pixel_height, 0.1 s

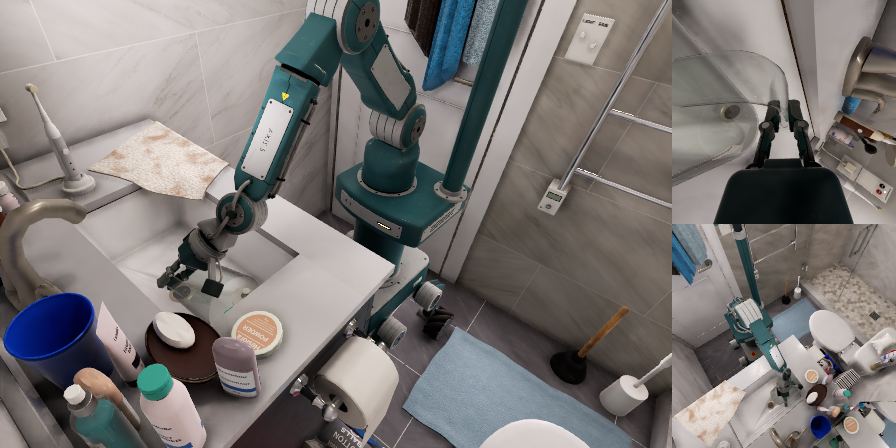R -272 559 439, -70 67 -26, -58 -74 -34, 9. Camera 710, 4 67 74, 100 -6 0

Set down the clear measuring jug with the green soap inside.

R162266178489496486491
